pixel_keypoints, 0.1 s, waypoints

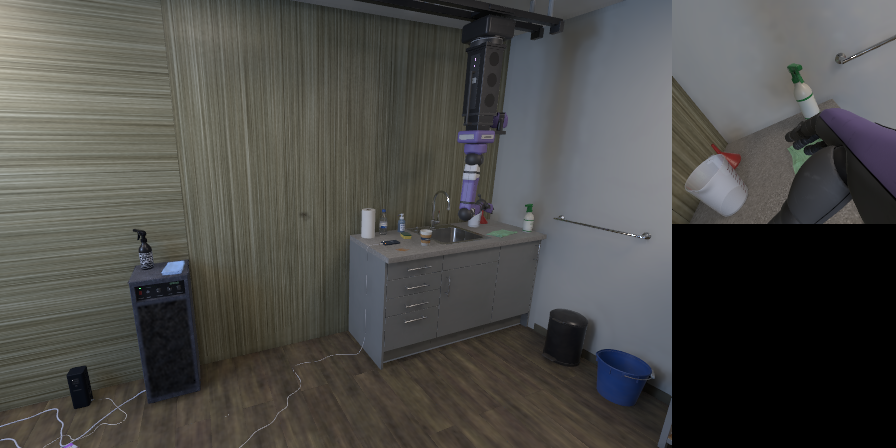R 1220 -126 2733, -2 20 98, 100 1 2, 93, tips 15 -10 121, 21 103 119, 4 105 123, -13 106 119, -28 102 98. Base. Camera 772, 0 -97 -24

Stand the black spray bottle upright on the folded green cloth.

R652470500639476500652476500t500500500i500500500m500501500r500500500l500500500 B412501500
